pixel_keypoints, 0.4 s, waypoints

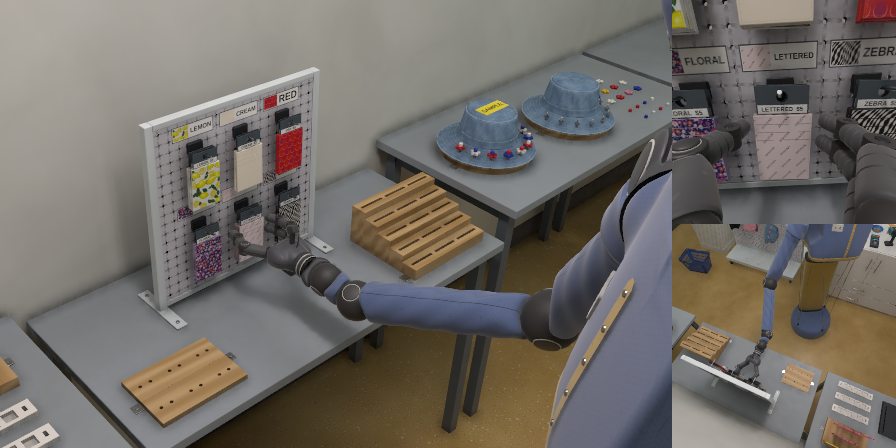R -200 15 2040, -68 -42 60, 72 -25 64, 88, tips 0 -56 177, 15 54 178, -15 54 178. Base. Camera 2076, 5 -83 -56

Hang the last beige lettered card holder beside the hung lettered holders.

R475562470423538469460518473t500500500i500500500m500500500 B500500500
